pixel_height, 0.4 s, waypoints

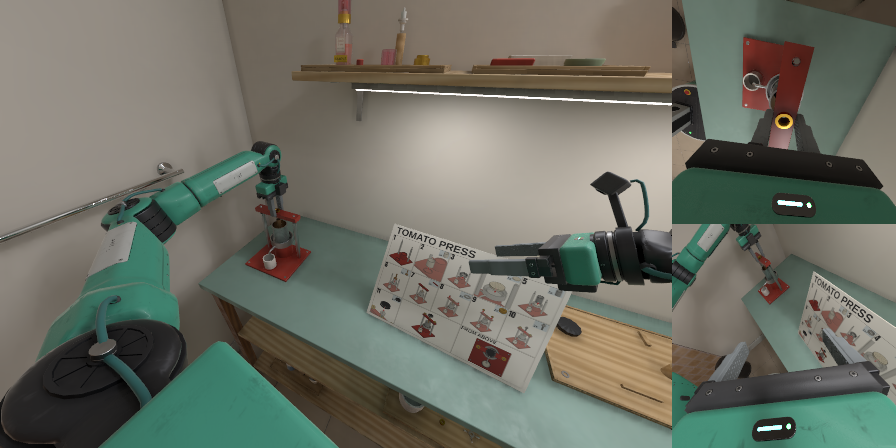R 269 273 279, -60 58 56, 78 25 57, 110. L -218 442 698, 1 100 -1, 44 0 90, 32. Base. Camera 658, 0 58 81, 100 0 0

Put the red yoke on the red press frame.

R492257385 L276212205500500501490 B500500500
